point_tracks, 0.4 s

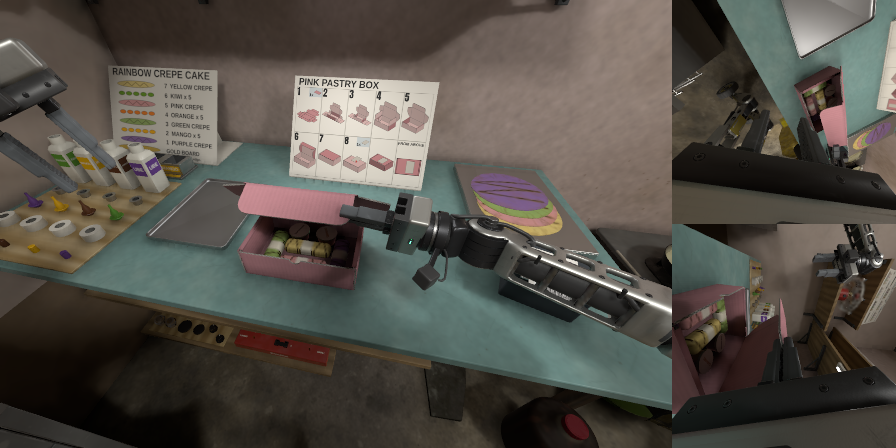R 20 -17 421, -96 -22 19, -6 -47 -88, 2. L -311 -67 315, 29 63 72, 71 -64 28, 39. Base. Camera 438, 0 -75 -66
0: (420.8, 228.9, 0.399)
1: (347.0, 216.0, 0.431)
2: (346.7, 209.3, 0.412)
10: (-50.0, 63.7, 0.228)
11: (106.7, 155.1, 0.323)
12: (59.1, 183.1, 0.306)
base: (0.000, 0.000, 0.000)

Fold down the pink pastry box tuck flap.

0: (415.0, 246.4, 0.428)
1: (346.4, 229.2, 0.453)
2: (345.1, 230.7, 0.433)
10: (-49.4, 63.8, 0.228)
11: (106.9, 155.2, 0.323)
12: (59.4, 183.1, 0.307)
